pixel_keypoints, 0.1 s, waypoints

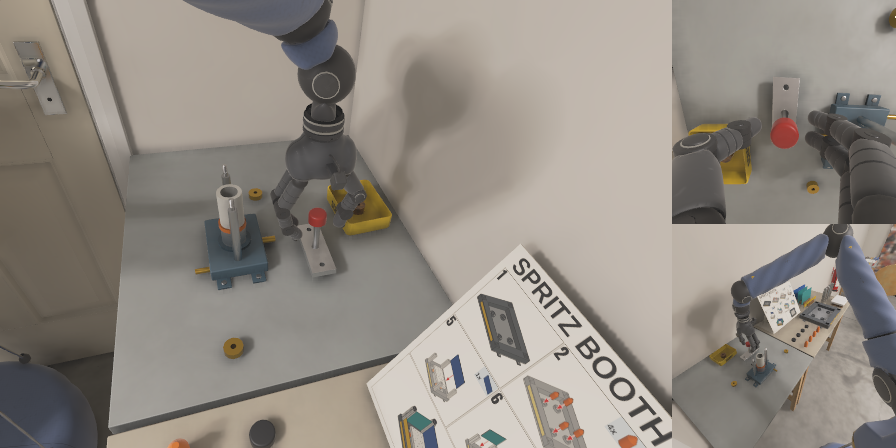R -33 -5 718, -8 73 68, -95 14 -26, 59, tips 0 -41 176, 15 41 178, -15 40 178. Base. Camera 578, 8 -73 -68

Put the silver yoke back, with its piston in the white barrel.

R481437536498510531460520535t500504500i500495500m500495500 B500500501
